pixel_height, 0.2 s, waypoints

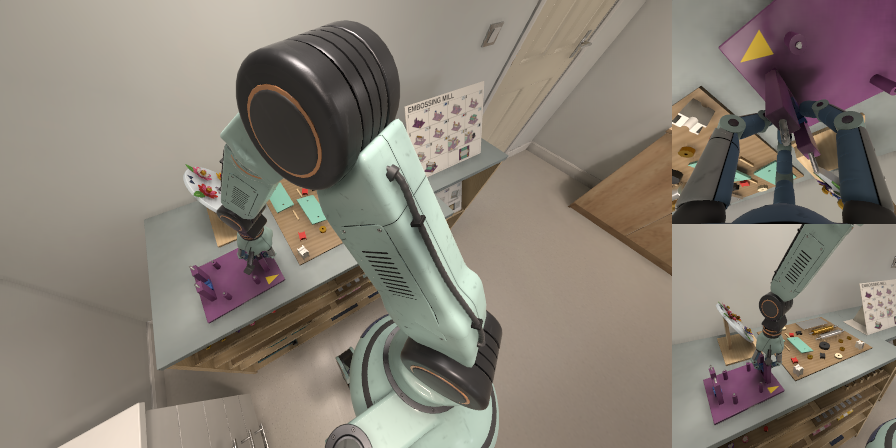R -231 619 324, -13 98 12, -87 -17 46, 21, tips 0 -13 147, 25 14 148, -12 8 147. Base. Camera 691, 0 82 57, 100 0 0

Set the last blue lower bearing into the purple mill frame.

R262253054500500501485t500501500i493496498m502501500
